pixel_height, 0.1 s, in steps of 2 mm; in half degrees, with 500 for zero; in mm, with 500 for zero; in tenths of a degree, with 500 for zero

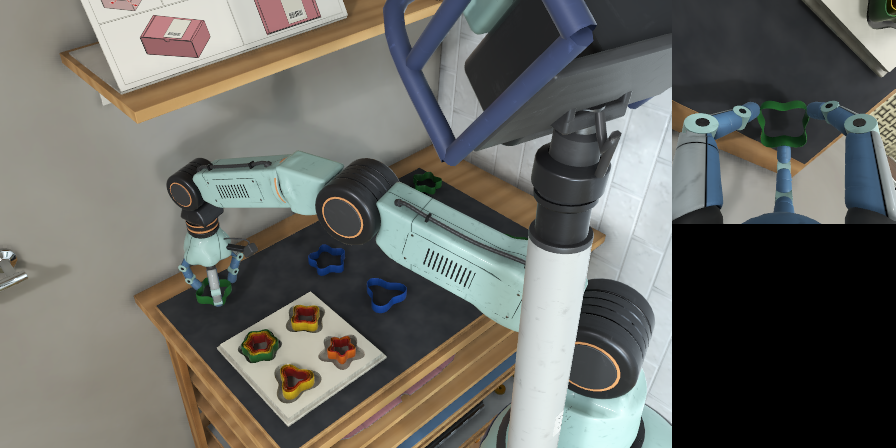R -267 909 959, 1 100 0, -71 0 -70, 61, tips 0 -39 146, 33 18 147, -33 19 146. Base. Camera 1823, -2 62 79, 100 3 0

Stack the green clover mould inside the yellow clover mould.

R217281465500499500485t500503499i496497499m505498499 B500500500
